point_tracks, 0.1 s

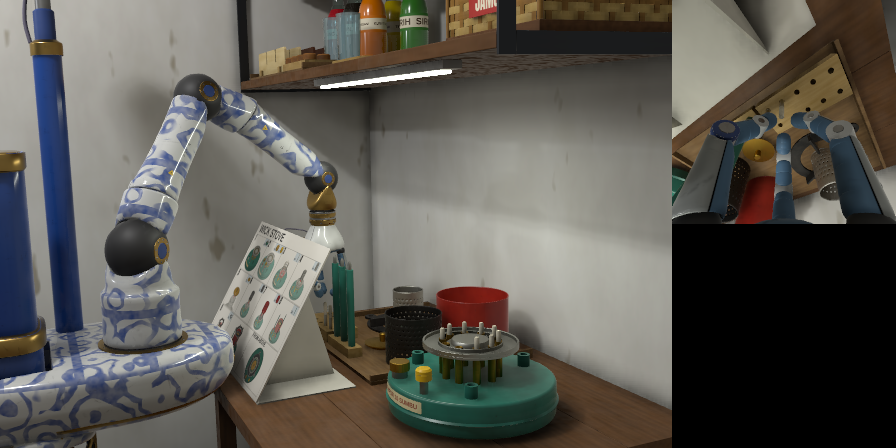R -24 147 1699, 3 99 15, 67 -13 73, 20, tips 0 -18 146, 16 9 147, -15 8 146. Base. Camera 500, -3 -99 -14
0: (322.3, 235.9, 1.682)
1: (318.2, 290.4, 1.685)
2: (330.4, 286.9, 1.714)
3: (0.000, -0.018, 0.146)
4: (0.016, 0.009, 0.147)
5: (-0.015, 0.008, 0.146)
base: (0.000, 0.000, 0.000)

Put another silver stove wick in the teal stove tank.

0: (322.5, 238.3, 1.681)
1: (318.7, 292.7, 1.685)
2: (330.2, 289.4, 1.713)
3: (0.000, -0.017, 0.147)
4: (0.015, 0.008, 0.147)
5: (-0.014, 0.008, 0.146)
